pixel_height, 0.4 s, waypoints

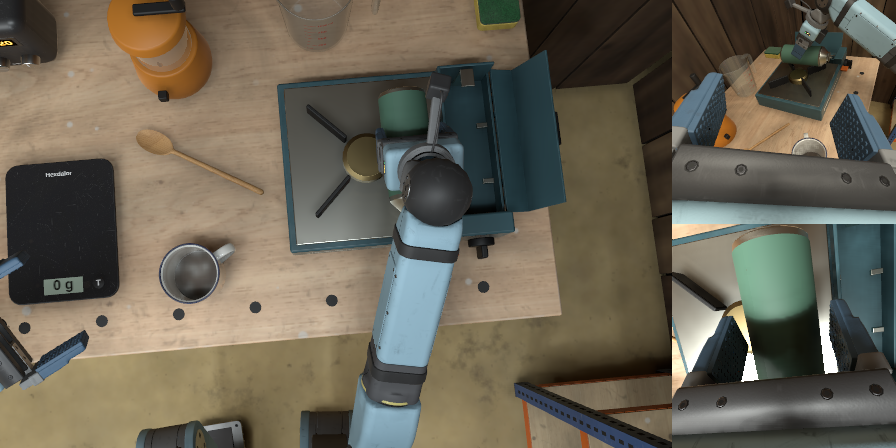R 109 864 215, -5 84 55, 100 0 10, 73. L -292 672 -5, 84 7 54, 48 37 -79, 94. Camera 1030, 1 99 12, 100 -1 0

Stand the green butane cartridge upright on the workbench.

R411144159494500500500 L044304358
